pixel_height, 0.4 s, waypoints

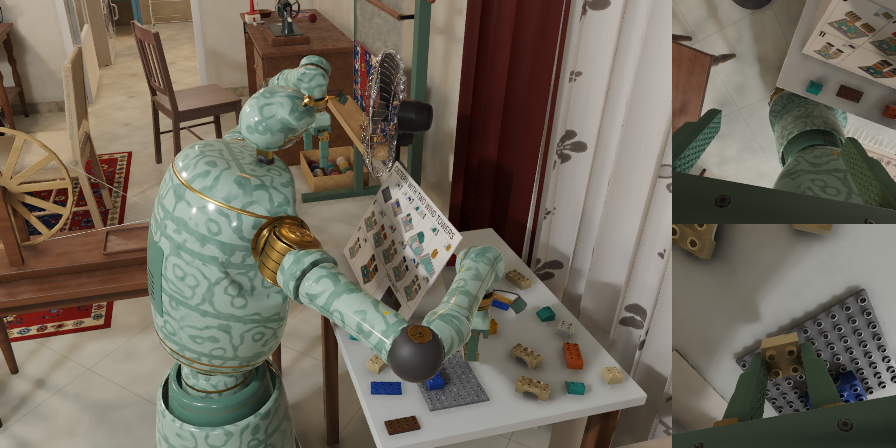R 273 876 1022, 0 100 -1, -9 -1 -100, 30. L -60 630 1507, 0 100 0, 36 0 -93, 110. Base. Camera 932, -1 49 87, 100 1 0

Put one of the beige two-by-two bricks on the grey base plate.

R449347064500569500470
